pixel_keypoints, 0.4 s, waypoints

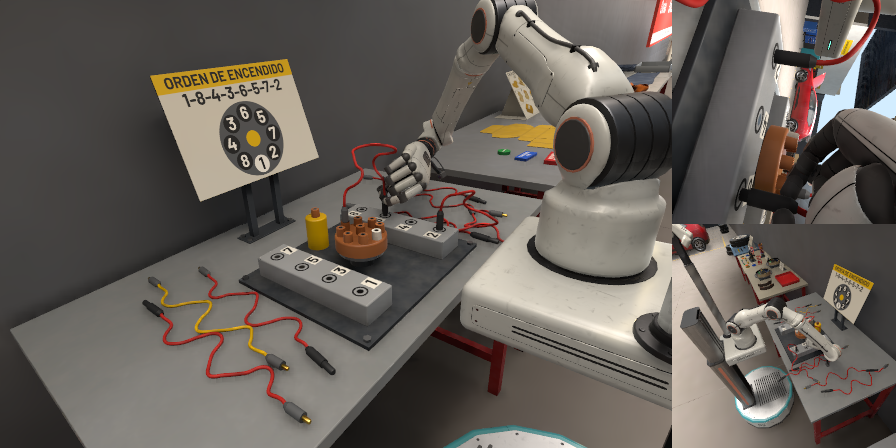R 117 -62 1059, -83 56 7, 15 33 -93, 0, tips 24 52 153, 26 82 155, 9 64 89, -14 60 80, -31 59 72. Base. Camera 1328, -7 -90 -43

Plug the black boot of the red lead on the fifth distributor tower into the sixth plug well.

R580432503543469500543471507t505527485i505475486m500500500r500500500l501500500
